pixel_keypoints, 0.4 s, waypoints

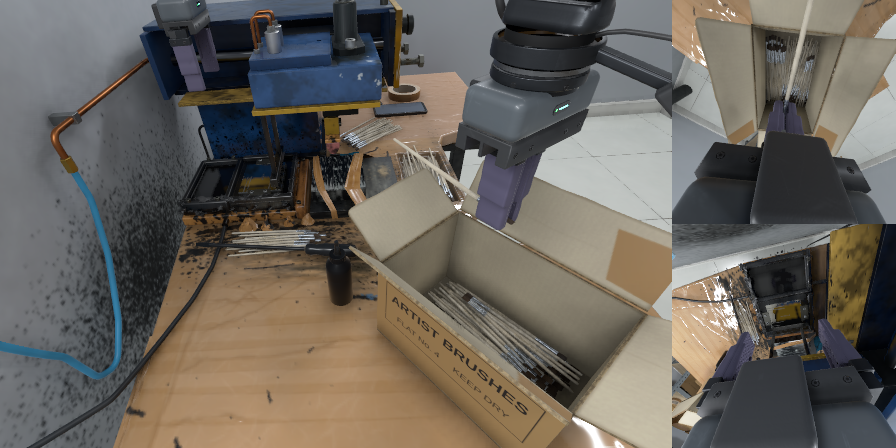R -241 -274 652, 7 76 65, -2 -65 76, 94. L 155 -14 342, 7 76 65, 84 -39 38, 6. Camera 474, -7 -76 -65

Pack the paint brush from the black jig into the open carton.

R345160500 L791396432743561448727586434
